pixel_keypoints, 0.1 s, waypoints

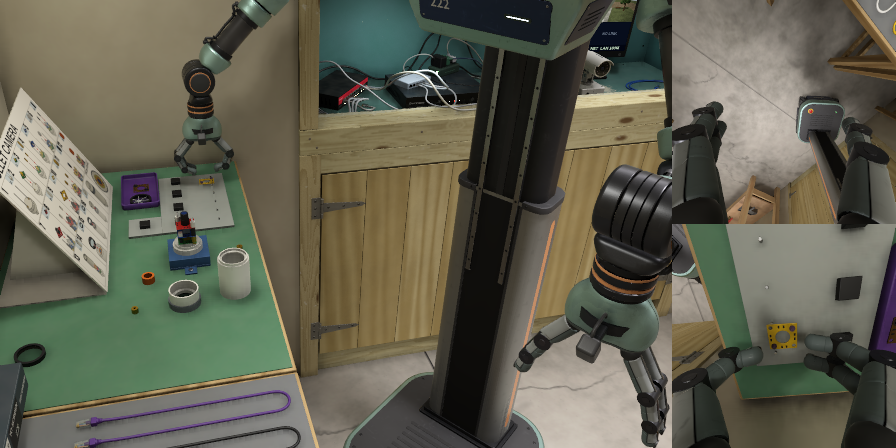R -317 -126 1605, -3 86 50, -98 8 -20, 40, tips 0 -29 129, 12 28 131, -12 28 131. L 276 186 729, -2 85 53, -76 -36 54, 126, tips 0 75 145, 12 -74 147, -12 -74 147. Base. Camera 1627, 3 -85 -53

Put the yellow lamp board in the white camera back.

R366364513383433507356436505t500499500i500500500m500500500 L777624500689704500818802500 B500500500
